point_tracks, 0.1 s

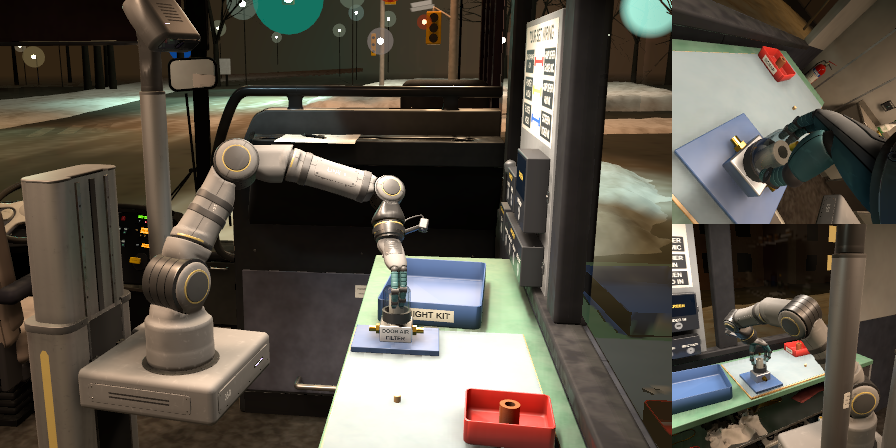R 121 145 1411, 1 98 22, 2 22 -98, 48, tips 14 9 105, 18 69 105, 4 69 105. Base. Camera 1424, 0 -97 -22
0: (396.9, 237.5, 1.385)
1: (394.5, 291.3, 1.444)
2: (397.9, 302.3, 1.378)
3: (0.014, 0.009, 0.105)
4: (0.018, 0.069, 0.105)
5: (0.004, 0.069, 0.105)
base: (0.000, 0.000, 0.000)

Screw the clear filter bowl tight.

0: (396.9, 237.7, 1.384)
1: (397.5, 291.5, 1.443)
2: (394.8, 302.5, 1.377)
3: (0.015, 0.008, 0.105)
4: (0.019, 0.071, 0.105)
5: (0.004, 0.070, 0.105)
